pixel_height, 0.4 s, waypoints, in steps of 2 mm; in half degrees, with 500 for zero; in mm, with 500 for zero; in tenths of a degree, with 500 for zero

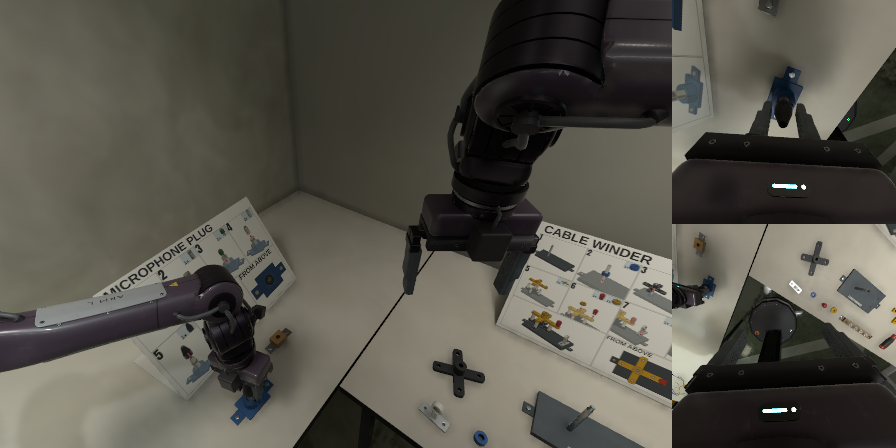R 155 289 272, 0 100 0, 100 0 0, 110. L -182 649 313, 0 100 0, 93 0 -36, 34. Base. Camera 1508, 0 58 81, 100 0 0

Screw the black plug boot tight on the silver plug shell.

R455282609 L248387429500502500466 B500500500
